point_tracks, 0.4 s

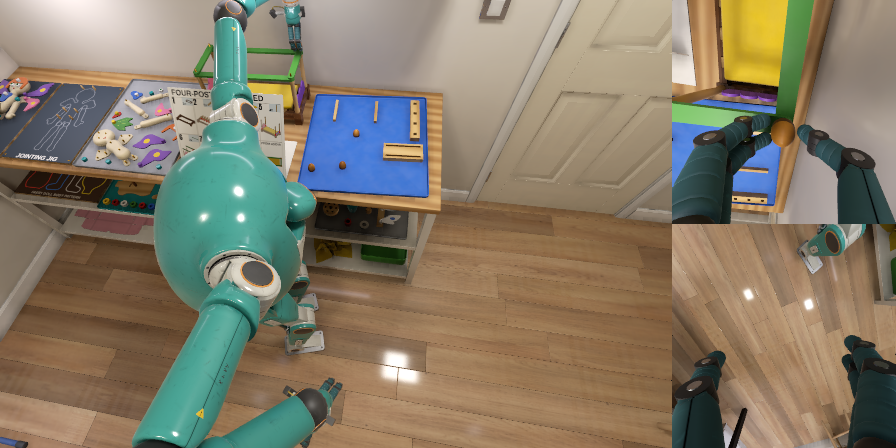R -37 464 845, 6 50 87, 48 -77 41, 126, tips 0 -75 146, 12 74 147, -12 74 147. L -146 -693 1318, 6 51 86, 7 -86 51, 28, tips 0 23 146, 12 -23 146, -12 -21 147. Base. Camera 1024, -5 -51 -86
0: (314.5, 410.1, 0.741)
1: (304.5, 442.0, 0.815)
2: (334.3, 382.7, 0.875)
3: (0.000, -0.075, 0.146)
4: (0.012, 0.074, 0.147)
5: (-0.012, 0.074, 0.147)
10: (291.8, 10.2, 1.215)
11: (297.8, 39.0, 1.330)
12: (296.3, 46.5, 1.305)
13: (0.000, 0.023, 0.146)
14: (0.012, -0.023, 0.146)
15: (-0.012, -0.021, 0.147)
base: (0.000, 0.000, 0.000)

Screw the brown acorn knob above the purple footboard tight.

0: (314.5, 410.0, 0.741)
1: (304.5, 442.0, 0.815)
2: (334.4, 382.7, 0.875)
10: (291.4, 10.2, 1.214)
11: (292.2, 40.3, 1.327)
12: (301.1, 45.2, 1.307)
13: (0.000, 0.025, 0.145)
15: (-0.012, -0.023, 0.146)
